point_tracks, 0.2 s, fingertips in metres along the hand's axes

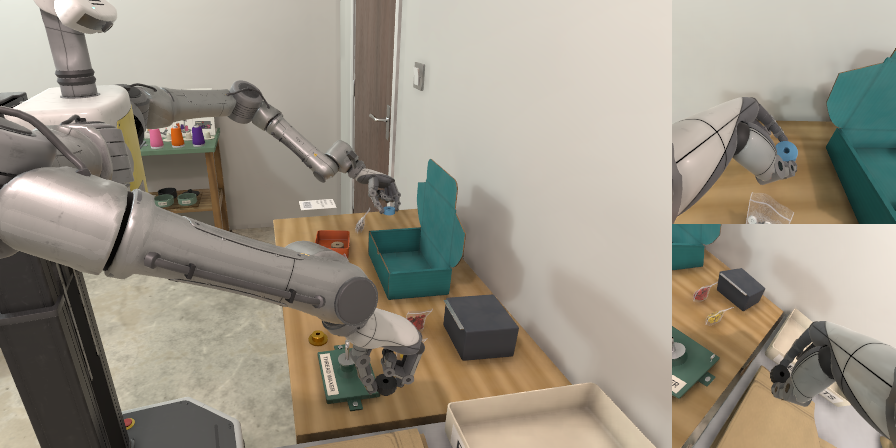R 73 229 655, 0 90 43, 98 -10 19, 14, tips 15 29 134, 17 71 135, 7 49 68, -11 46 60. L 165 -50 1405, 23 94 -25, -94 15 -30, 18, tips 15 -26 134, 17 -74 136, 7 -47 71, -11 -45 62. Base. Camera 636, -1 -91 -42
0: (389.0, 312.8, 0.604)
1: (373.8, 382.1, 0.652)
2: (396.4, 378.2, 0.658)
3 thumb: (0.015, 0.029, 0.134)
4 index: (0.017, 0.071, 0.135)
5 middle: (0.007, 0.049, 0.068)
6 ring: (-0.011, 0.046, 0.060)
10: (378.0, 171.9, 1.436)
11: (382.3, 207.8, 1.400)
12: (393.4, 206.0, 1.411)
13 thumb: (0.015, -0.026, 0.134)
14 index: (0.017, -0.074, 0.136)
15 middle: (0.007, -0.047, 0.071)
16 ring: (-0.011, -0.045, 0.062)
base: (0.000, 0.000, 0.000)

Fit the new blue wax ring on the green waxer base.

0: (389.0, 312.5, 0.604)
1: (378.6, 381.0, 0.653)
2: (391.7, 378.7, 0.657)
3 thumb: (0.012, 0.044, 0.131)
4 index: (0.018, 0.059, 0.132)
5 middle: (0.007, 0.048, 0.068)
10: (375.8, 170.1, 1.385)
11: (382.1, 206.8, 1.351)
12: (389.3, 205.8, 1.358)
13 thumb: (0.015, -0.038, 0.131)
14 index: (0.018, -0.062, 0.133)
15 middle: (0.007, -0.047, 0.069)
16 ring: (-0.011, -0.046, 0.060)
